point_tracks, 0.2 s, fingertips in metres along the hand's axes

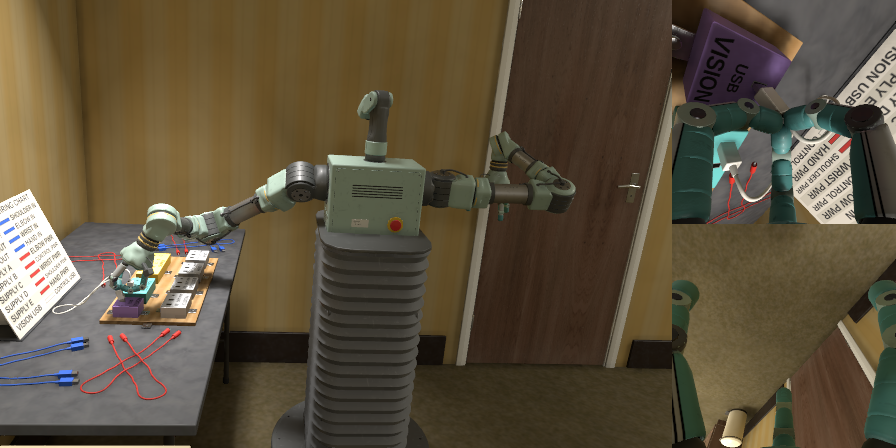R 555 -45 1922, -7 96 27, -9 -28 96, 142, tips 0 -82 147, 71 41 147, -71 41 147. L -617 184 1524, -56 82 10, -27 -7 -96, 3, tips 0 9 133, 9 -5 128, -6 -6 134. Base. Camera 719, 7 -96 -27
0: (495.7, 177.3, 1.890)
1: (499.4, 216.4, 1.845)
2: (482.6, 204.8, 2.000)
3 thumb: (0.000, -0.082, 0.147)
4 index: (0.071, 0.041, 0.147)
5 middle: (-0.071, 0.041, 0.147)
10: (139.0, 253.5, 1.512)
11: (114.1, 288.4, 1.513)
12: (119.4, 288.0, 1.535)
13 thumb: (0.000, 0.009, 0.133)
14 index: (0.009, -0.005, 0.128)
15 middle: (-0.006, -0.006, 0.134)
base: (0.000, 0.000, 0.000)

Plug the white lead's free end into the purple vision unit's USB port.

0: (495.7, 177.2, 1.889)
1: (499.3, 216.4, 1.844)
2: (482.6, 204.7, 1.999)
10: (140.3, 255.4, 1.499)
11: (116.6, 289.6, 1.511)
12: (121.2, 288.6, 1.530)
13 thumb: (0.000, 0.000, 0.128)
14 index: (0.008, -0.004, 0.128)
15 middle: (0.004, 0.002, 0.125)
